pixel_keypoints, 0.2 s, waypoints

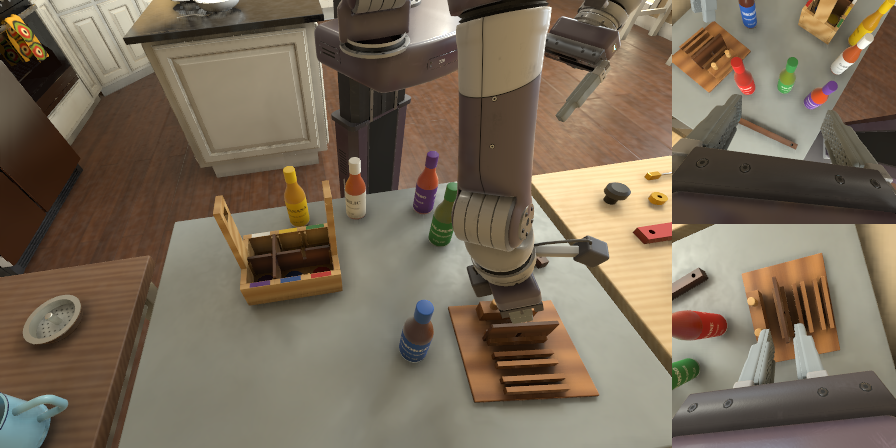R 270 120 490, 48 58 66, -1 76 -65, 26. L 351 -216 575, -48 79 38, -54 -61 58, 94. Base. Camera 614, -7 -65 -75

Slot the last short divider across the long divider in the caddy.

R672577559675610551687650553 L751211500671297500729335500 B500500500
